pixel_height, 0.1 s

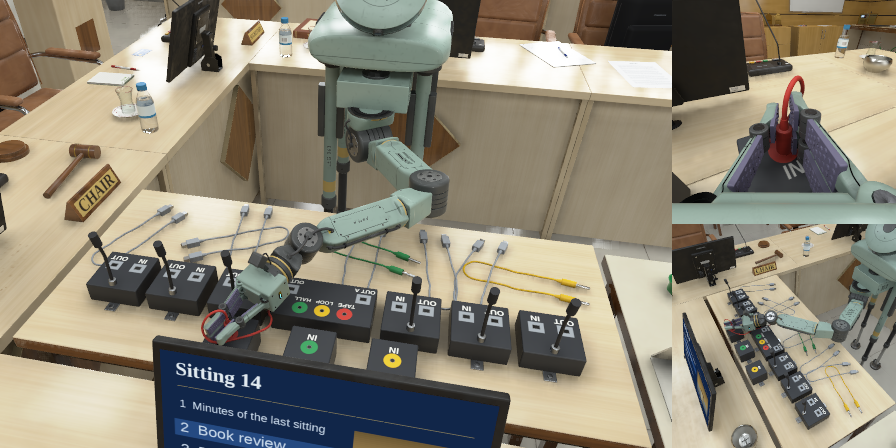R -197 740 669, -57 19 -80, -81 0 58, 12. Base. Camera 827, 1 60 80, 100 -1 0

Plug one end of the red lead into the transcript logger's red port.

R218331088500500500517 B500500500
